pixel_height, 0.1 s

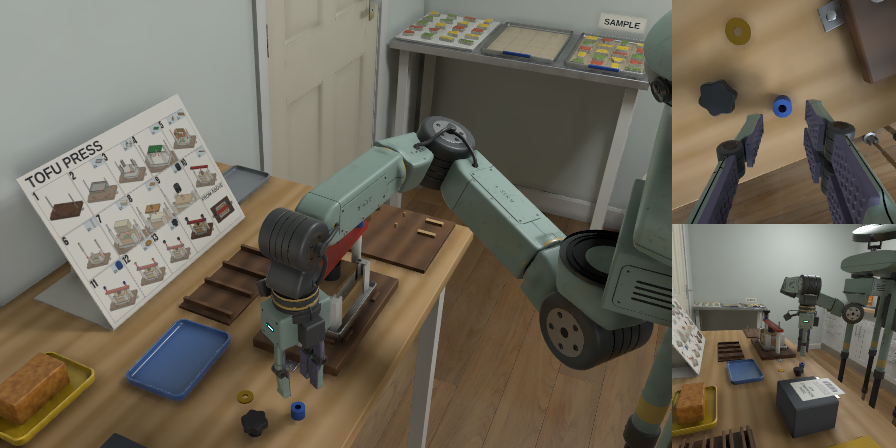R -46 725 714, 0 100 0, 79 0 61, 36. Base. Camera 802, 1 54 84, 100 -1 0

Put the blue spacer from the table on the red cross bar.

R296390053500494500500 B500500500
